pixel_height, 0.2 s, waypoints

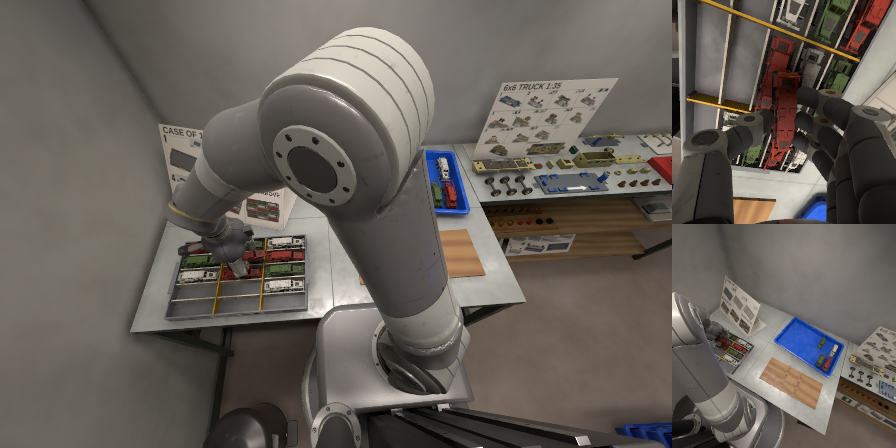R -267 657 311, -3 99 11, -33 -12 94, 21, tips 0 -23 175, 30 22 178, 0 21 178, -30 21 178. Base. Head -5 57. Camera 771, 0 84 54, 100 0 0

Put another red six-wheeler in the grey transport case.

R221265110501514501485t500518493i500489496m500488496r500488496 B500500500
